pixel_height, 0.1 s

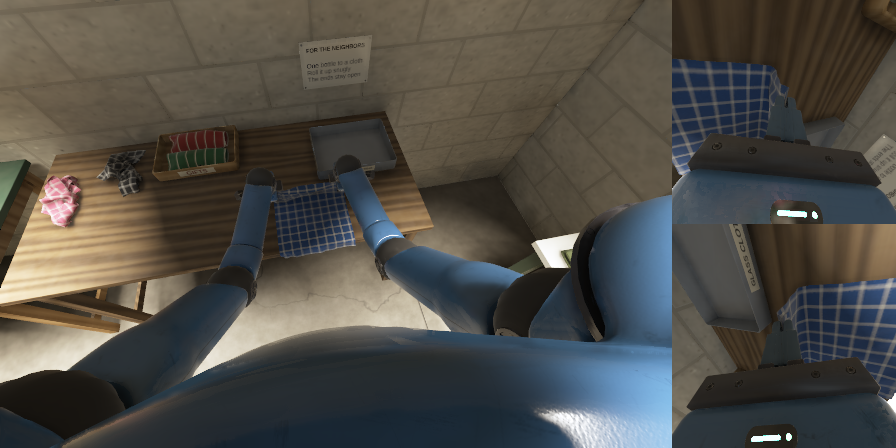R 14 791 615, -9 88 47, 17 47 -86, 3. L -231 787 565, -9 88 46, -17 -47 87, 3. Base. Camera 927, 0 88 48, 100 0 0

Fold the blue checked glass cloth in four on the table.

R340185139489500498501 L272198140489500498501 B500500500
